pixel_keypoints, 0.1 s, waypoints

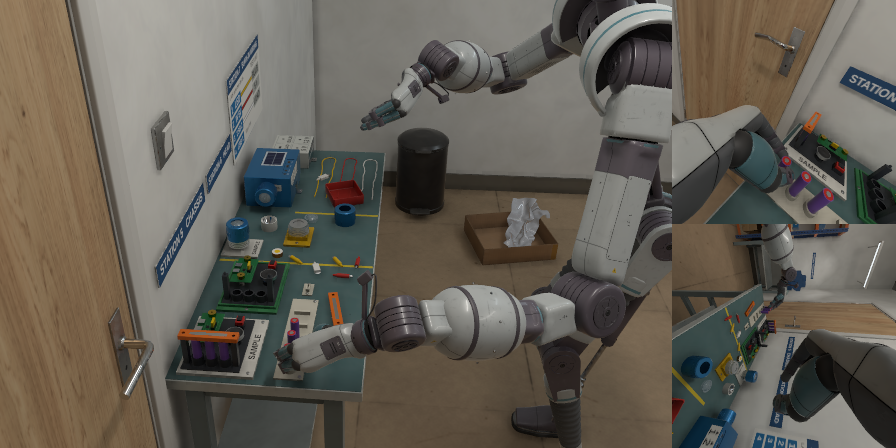R 82 -264 1830, -84 44 31, -10 43 -89, 12, tips 21 35 153, 23 81 154, 9 54 92. L -90 248 1399, -48 20 85, 77 -38 52, 5, tips 21 -40 154, 24 -77 155, 9 -54 92. Base. Camera 1807, -1 -85 -52

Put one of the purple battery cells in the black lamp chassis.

R571312500531345498530348502t500500500i501499500m500500500 L482681499458682499450689501t500496499i500504500m500500499 B500500500
